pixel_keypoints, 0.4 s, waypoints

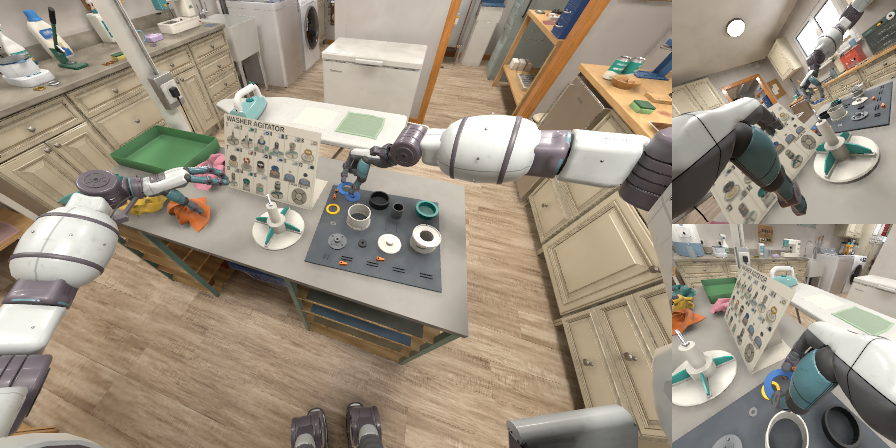R 42 -142 779, -42 67 61, -37 -74 57, 25, tips 21 25 154, 23 86 155, 9 56 79. L -413 -94 740, 52 27 81, -70 67 23, 119, tips 21 14 152, 30 -130 154, 6 -130 154. Base. Head -6 52. Camera 701, 0 -61 -79

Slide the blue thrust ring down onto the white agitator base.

R483391422471443434467435425t502519496i503480495m500499501 L334433499363478500387434499t500500500i500500500m500500500 B500500500
